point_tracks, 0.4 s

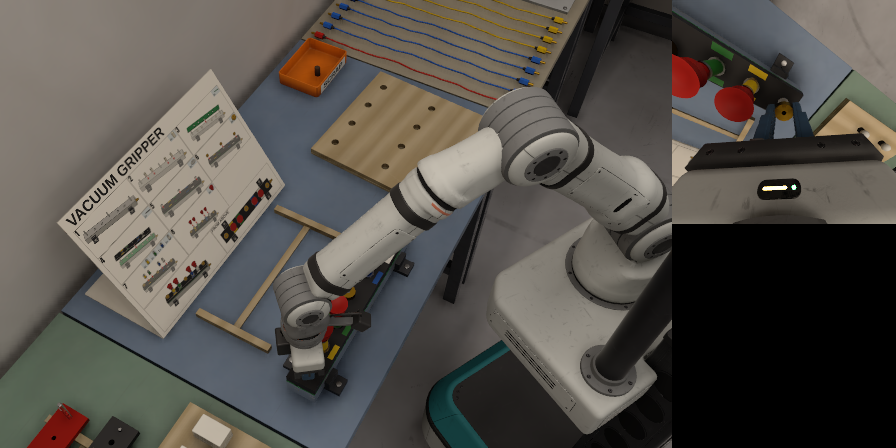R -49 233 1163, -1 59 81, 14 80 -58, 24. Base. Camera 1177, 0 -59 -81
0: (303.5, 329.8, 1.066)
1: (304.2, 351.4, 1.175)
2: (307.3, 375.7, 1.150)
base: (0.000, 0.000, 0.000)

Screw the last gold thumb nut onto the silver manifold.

0: (302.6, 330.0, 1.068)
1: (304.2, 358.2, 1.170)
2: (305.6, 369.2, 1.159)
